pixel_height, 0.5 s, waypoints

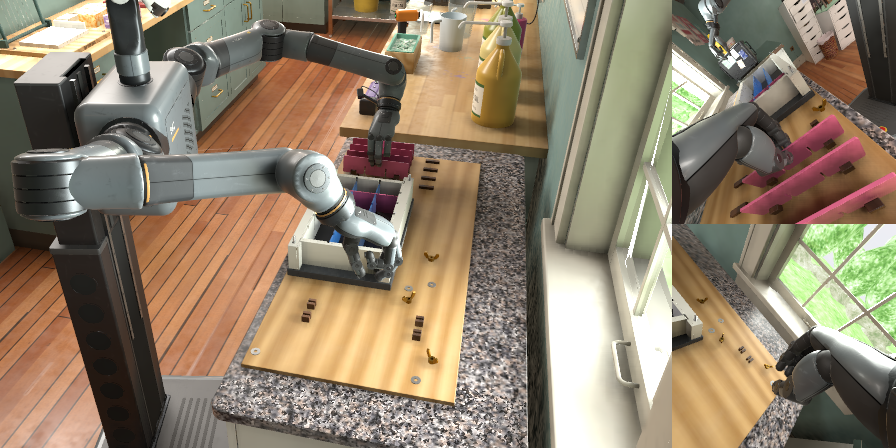R 60 660 866, -1 100 0, 100 1 8, 14, tips 17 32 124, 25 62 124, 6 62 125, -13 40 67. L 112 816 1556, -3 99 -11, 23 12 97, 0, tips 16 -40 123, 24 -53 124, 6 -53 124, -13 -40 64. Base. Camera 874, 0 55 84, 100 0 0

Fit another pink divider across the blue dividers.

R369268215500500500501t500500500i500500500m500500500r500500499 L376129153500499500500t505469483i499518491m500517490r500500495 B500500500
